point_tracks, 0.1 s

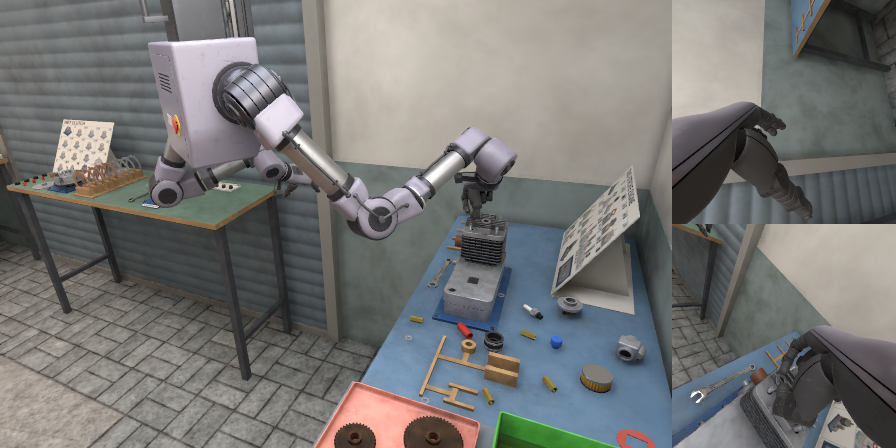R 366 -23 1182, 4 89 46, 4 -46 89, 5, tips 15 31 108, 22 57 110, 5 45 63, -12 43 56, -28 40 51. L -122 -118 1559, -7 39 92, -96 23 -17, 96, tips 15 12 123, 26 -105 124, 5 -106 125, -16 -106 122, -40 -102 103. Base. Camera 707, -6 -91 -42
0: (474.5, 172.8, 1.126)
1: (470.9, 216.5, 1.171)
2: (468.8, 212.4, 1.193)
3: (0.015, 0.031, 0.108)
4: (0.022, 0.057, 0.110)
5: (0.005, 0.045, 0.063)
6: (-0.012, 0.043, 0.056)
7: (-0.028, 0.040, 0.051)
10: (300.8, 173.4, 1.450)
11: (285.0, 193.7, 1.549)
12: (316.5, 186.6, 1.569)
13: (0.015, 0.012, 0.123)
14: (0.026, -0.105, 0.124)
15: (0.005, -0.106, 0.125)
16: (-0.016, -0.106, 0.122)
17: (-0.040, -0.102, 0.103)
base: (0.000, 0.000, 0.000)

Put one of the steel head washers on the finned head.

0: (475.5, 176.0, 1.133)
1: (472.0, 218.9, 1.180)
2: (470.3, 215.6, 1.197)
3: (0.016, 0.037, 0.106)
4: (0.021, 0.051, 0.107)
6: (-0.012, 0.042, 0.056)
7: (-0.027, 0.040, 0.051)
10: (300.7, 173.6, 1.449)
11: (284.9, 193.9, 1.549)
12: (316.4, 186.8, 1.569)
